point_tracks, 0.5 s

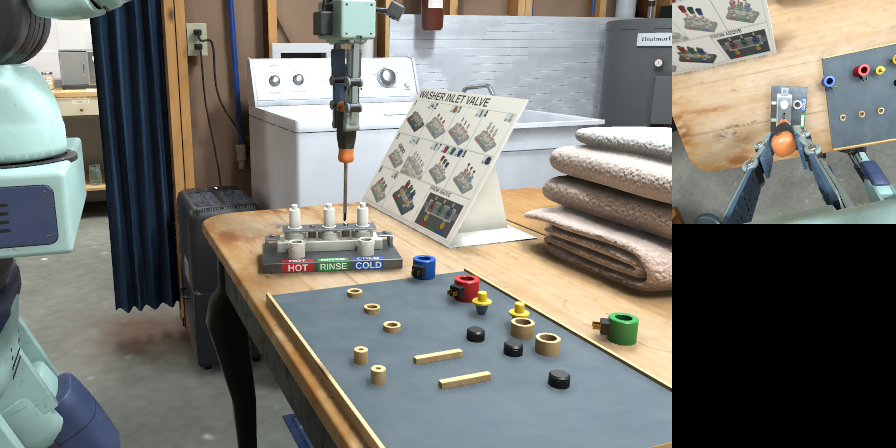R 16 -178 1107, 0 97 26, 41 24 -88, 32. Camera 1112, 0 -97 -25
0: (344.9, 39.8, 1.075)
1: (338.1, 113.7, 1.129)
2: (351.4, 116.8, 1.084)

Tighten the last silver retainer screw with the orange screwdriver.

0: (344.8, 44.8, 1.077)
1: (342.0, 119.3, 1.117)
2: (347.1, 120.5, 1.099)
